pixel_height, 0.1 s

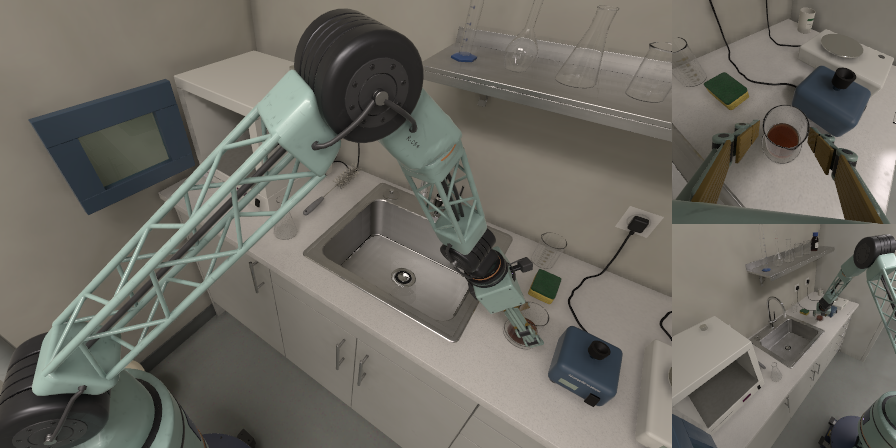R 495 794 503, 64 77 -5, -8 0 -100, 95. Camera 856, 0 67 74, 100 -1 0

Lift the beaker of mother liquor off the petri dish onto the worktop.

R527322057500500499500
